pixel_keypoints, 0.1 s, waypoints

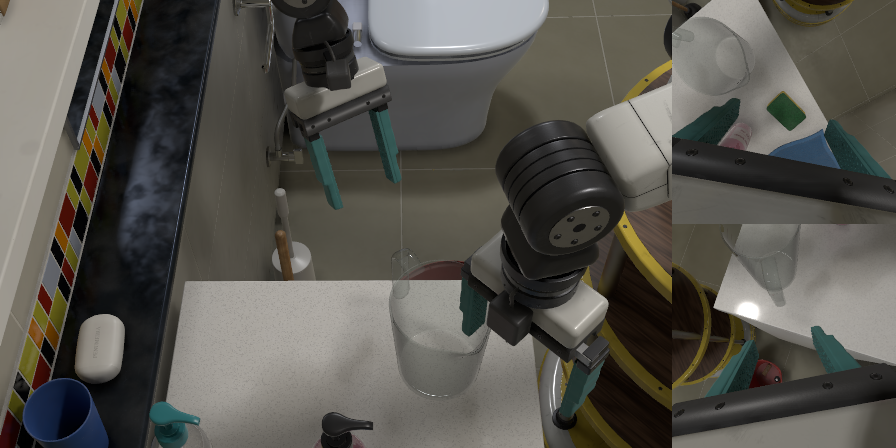R 33 -49 1107, 26 84 48, -88 41 -23, 70. L 177 129 865, 6 60 80, 68 56 -47, 110. Camera 1892, -6 -60 -80

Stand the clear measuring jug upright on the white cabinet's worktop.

R497292497552402500489445500 L697600500738767500633639500
